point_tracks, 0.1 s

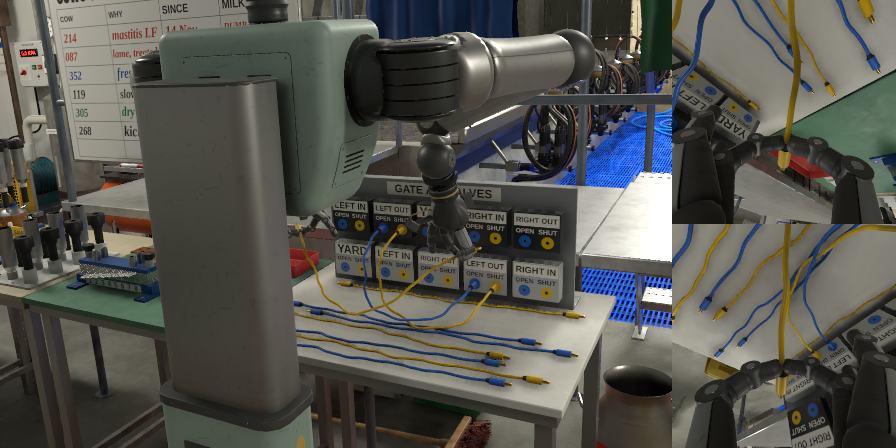R 264 69 1487, 28 85 45, -38 -34 86, 0, tips 0 -11 129, 23 77 145, 0 6 132, -23 77 145. L -84 25 1688, 14 79 60, -96 26 -12, 1, tips 0 12 129, 23 -77 145, 0 -7 131, -23 -76 146. Base. Camera 668, -6 -96 -27
0: (446.5, 207.3, 1.433)
1: (460.4, 257.1, 1.478)
2: (455.4, 253.6, 1.496)
3: (0.000, -0.011, 0.129)
4: (0.023, 0.077, 0.145)
5: (0.000, 0.006, 0.132)
6: (-0.023, 0.077, 0.145)
10: (291.6, 193.4, 1.616)
11: (296.3, 234.6, 1.687)
12: (304.7, 232.3, 1.689)
13: (0.000, 0.012, 0.129)
14: (0.023, -0.077, 0.145)
15: (0.000, -0.007, 0.131)
16: (-0.023, -0.076, 0.146)
base: (0.000, 0.000, 0.000)

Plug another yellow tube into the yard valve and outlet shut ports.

0: (441.5, 200.5, 1.449)
1: (452.7, 249.3, 1.500)
2: (446.8, 246.0, 1.516)
3: (0.000, 0.001, 0.121)
4: (0.023, 0.076, 0.146)
5: (0.000, -0.014, 0.117)
10: (295.4, 190.9, 1.623)
11: (303.4, 231.7, 1.694)
12: (311.4, 229.7, 1.693)
13: (0.000, -0.003, 0.119)
15: (0.000, 0.017, 0.113)
16: (-0.023, -0.077, 0.146)
